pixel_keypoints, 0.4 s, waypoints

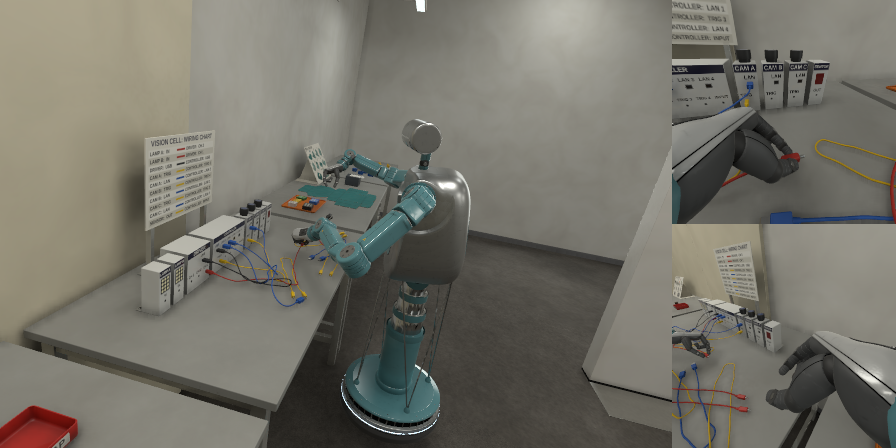R -29 -206 2096, -3 92 -39, -98 -10 -16, 16, tips 15 25 124, 15 69 125, 6 43 74. L -146 82 1741, -2 50 86, 98 18 -8, 0, tips 16 -36 124, 16 -57 125, 7 -45 64. Base. Camera 694, 14 -94 -31

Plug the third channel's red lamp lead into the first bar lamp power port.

R494411500498441501489440500t500500500i500499500m500500500 L464505499467524499465524499t502486495i502515494m500500500
